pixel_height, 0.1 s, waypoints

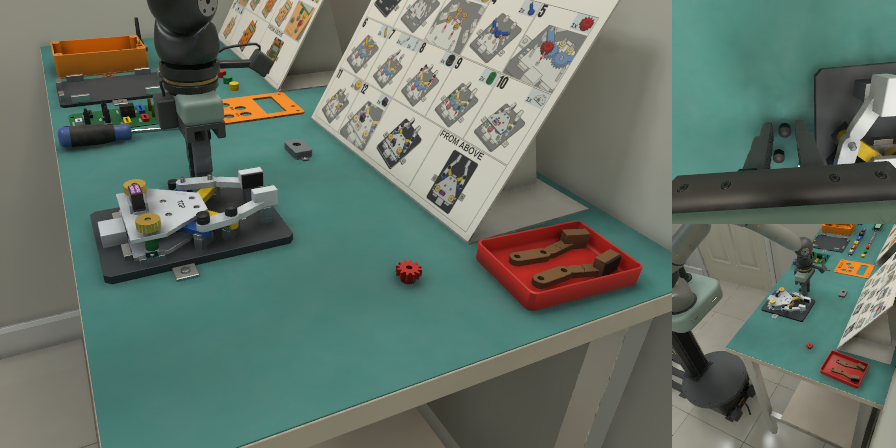R -167 349 684, 0 100 0, 43 0 -90, 24. Camera 363, 1 52 85, 100 -3 0

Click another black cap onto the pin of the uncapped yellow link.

R200175014500501500476
